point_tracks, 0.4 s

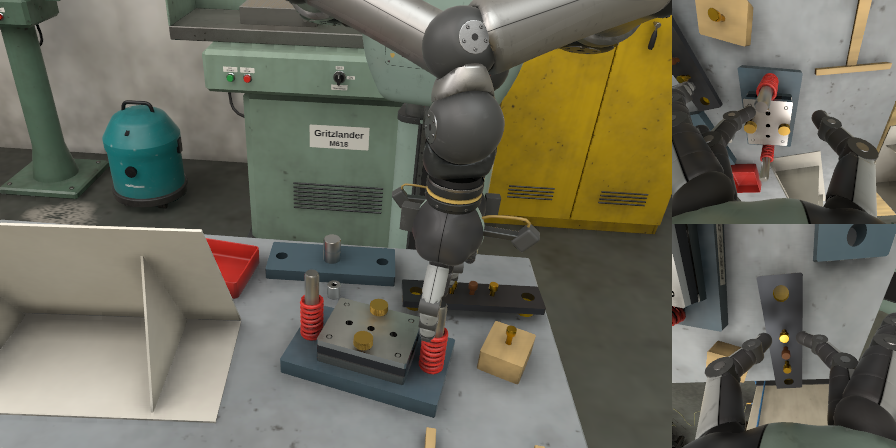R 173 68 901, -3 85 53, 7 -53 85, 28, tips 0 -23 145, 23 103 129, 0 22 147, -23 99 132. L 121 99 707, -3 85 53, -34 49 -80, 66, tips 0 43 145, 23 -102 129, 0 -41 147, -23 -96 135. Base. Camera 610, 2 -85 -53
0: (458.1, 199.4, 0.837)
1: (448.3, 276.0, 0.881)
2: (445.3, 257.8, 0.921)
3: (0.000, -0.023, 0.145)
4: (0.023, 0.103, 0.129)
5: (0.000, 0.022, 0.147)
6: (-0.023, 0.099, 0.132)
10: (448.1, 220.4, 0.643)
11: (427.3, 326.7, 0.672)
12: (442.0, 283.7, 0.741)
13: (0.000, 0.043, 0.145)
14: (0.023, -0.102, 0.129)
15: (0.000, -0.041, 0.147)
16: (-0.023, -0.096, 0.135)
base: (0.000, 0.000, 0.000)

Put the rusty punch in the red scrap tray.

0: (485.0, 196.8, 0.831)
1: (473.8, 274.1, 0.875)
2: (469.6, 255.6, 0.915)
3: (0.000, -0.024, 0.145)
6: (-0.023, 0.103, 0.129)
10: (448.4, 220.8, 0.643)
11: (427.6, 327.3, 0.672)
12: (442.4, 283.9, 0.741)
13: (0.000, 0.044, 0.145)
14: (0.023, -0.103, 0.129)
15: (0.000, -0.042, 0.147)
16: (-0.023, -0.100, 0.131)
